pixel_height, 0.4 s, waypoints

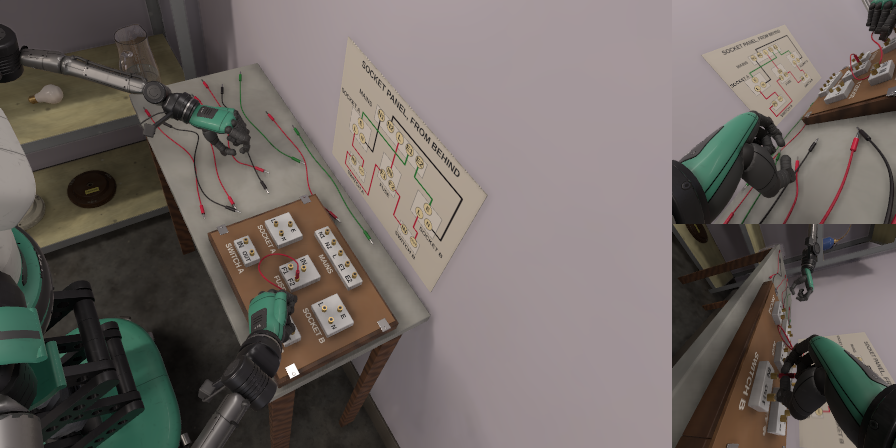R -6 835 373, 52 75 41, -40 -21 89, 0, tips 15 38 106, 19 55 109, 7 45 63, -10 44 56, -22 42 51. L -139 838 772, 54 82 -16, -79 57 23, 6, tips 18 -32 107, 18 -62 108, 6 -44 75, -10 -40 66, -21 -39 60. Base. Camera 900, 8 82 57, 99 -10 0

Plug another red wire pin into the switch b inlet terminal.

R289312065500500500500t503512494i502487491m500500500r500500500l500500500 L240153062500500500501t500501500i500500500m500500500r500500500l500500500 B500499500
